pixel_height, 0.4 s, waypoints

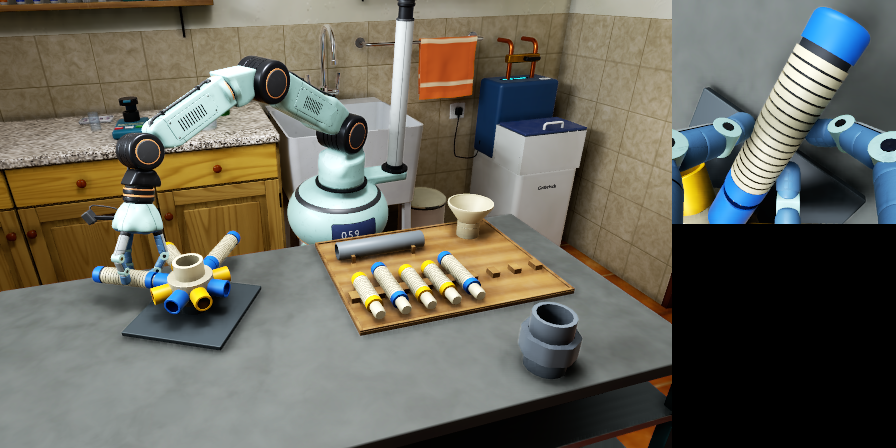R -420 525 854, -10 94 -33, 23 35 91, 36, tips 0 -31 146, 20 13 145, -18 15 145. Base. Camera 594, -1 44 90, 100 2 0

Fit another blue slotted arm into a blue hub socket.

R139274068500499500486t500510496i492494497m505492496 B500500500
